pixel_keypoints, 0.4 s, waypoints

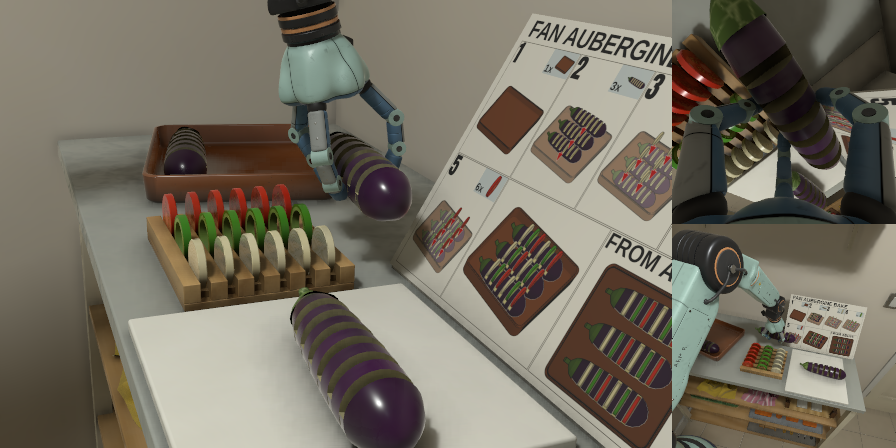R 12 -52 912, 23 90 38, 68 13 -72, 61, tips 0 -33 145, 43 22 146, -30 17 145. Base. Camera 346, 2 -94 -33

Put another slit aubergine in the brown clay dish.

R462241603469386591506393606t501502500i483493497m508503499
